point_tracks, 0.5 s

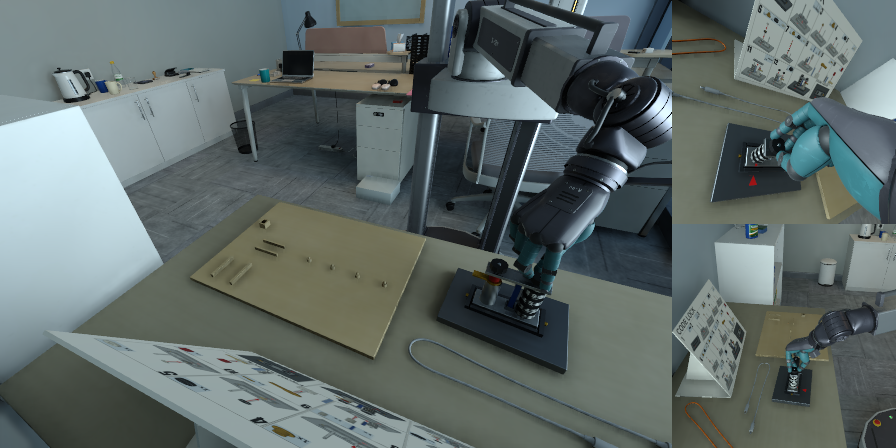R 294 72 438, 5 81 59, -86 34 -38, 6, tips 8 36 120, 31 59 122, 4 56 120, -8 29 64, -17 31 57. Base. Camera 443, -6 -81 -59
0: (573.2, 202.6, 0.367)
1: (544.7, 269.4, 0.443)
2: (533.7, 276.8, 0.433)
3: (0.008, 0.036, 0.120)
4: (0.031, 0.059, 0.122)
5: (0.004, 0.056, 0.120)
6: (-0.008, 0.029, 0.064)
7: (-0.017, 0.031, 0.057)
base: (0.000, 0.000, 0.000)

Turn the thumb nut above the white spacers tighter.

0: (576.1, 202.7, 0.364)
1: (548.1, 269.3, 0.441)
2: (535.1, 278.1, 0.429)
3: (0.006, 0.034, 0.120)
4: (0.028, 0.061, 0.123)
5: (0.004, 0.061, 0.122)
6: (-0.007, 0.029, 0.064)
7: (-0.016, 0.031, 0.057)
